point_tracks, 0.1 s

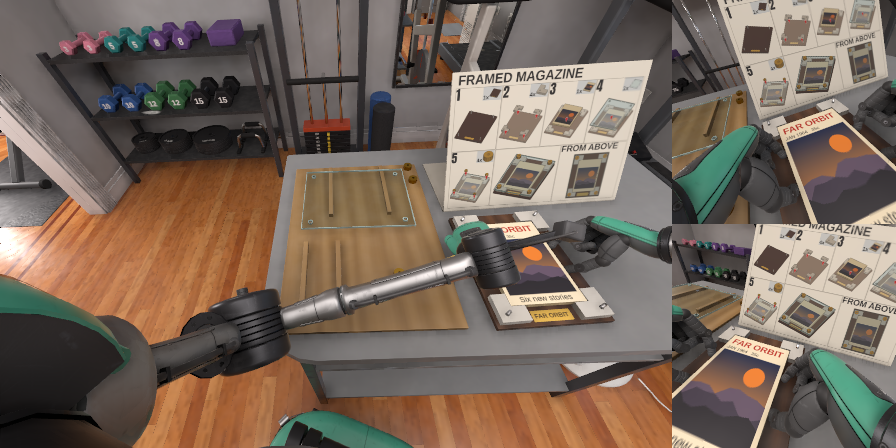R 451 62 545, -44 59 68, -2 -77 64, 26, tips 15 18 124, 15 75 125, 6 43 72, -10 41 64, -21 39 58. L 296 70 546, 47 57 68, 5 75 -66, 25, tips 14 -19 124, 15 -75 125, 7 -44 72, -10 -41 64, -22 -39 58. Base. Head 19 42. Camera 1297, -4 -66 -75
0: (632.3, 218.3, 0.463)
1: (567.9, 264.3, 0.530)
2: (555.0, 244.9, 0.559)
3: (0.015, 0.018, 0.124)
4: (0.015, 0.075, 0.125)
5: (0.006, 0.043, 0.072)
6: (-0.010, 0.041, 0.064)
7: (-0.021, 0.039, 0.058)
10: (476.0, 224.5, 0.465)
11: (488.0, 268.0, 0.531)
12: (478.8, 249.2, 0.561)
13: (0.014, -0.019, 0.124)
14: (0.015, -0.075, 0.125)
15: (0.007, -0.044, 0.072)
16: (-0.010, -0.041, 0.064)
17: (-0.022, -0.039, 0.058)
base: (0.000, 0.000, 0.000)
head: (0.340, 0.739)

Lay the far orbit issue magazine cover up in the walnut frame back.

0: (632.4, 218.8, 0.464)
1: (568.0, 264.7, 0.531)
2: (555.1, 245.2, 0.561)
4: (0.015, 0.076, 0.125)
5: (0.006, 0.043, 0.073)
6: (-0.010, 0.041, 0.065)
10: (475.1, 224.2, 0.464)
11: (487.3, 267.8, 0.531)
12: (478.0, 248.9, 0.561)
13: (0.015, -0.019, 0.124)
17: (-0.021, -0.039, 0.058)
head: (0.340, 0.737)
